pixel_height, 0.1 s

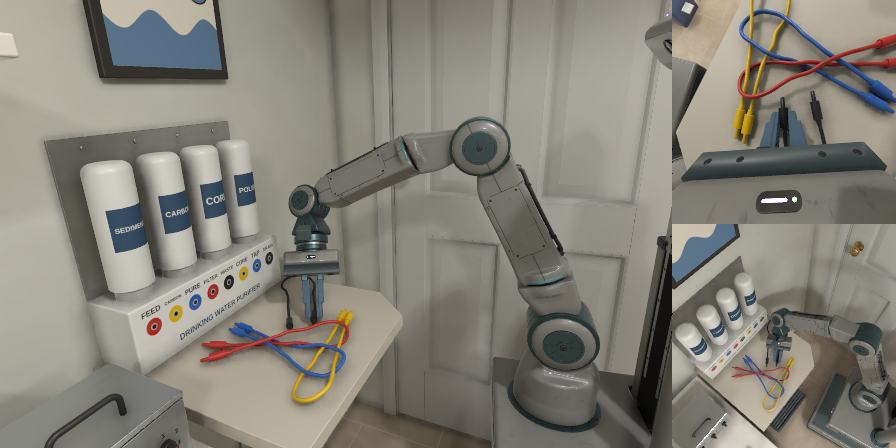R -69 402 722, 0 86 -50, -100 -1 -1, 12. Base. Camera 424, -2 29 96, 100 6 0

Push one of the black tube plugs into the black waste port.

R310301044501516500488 B500500500
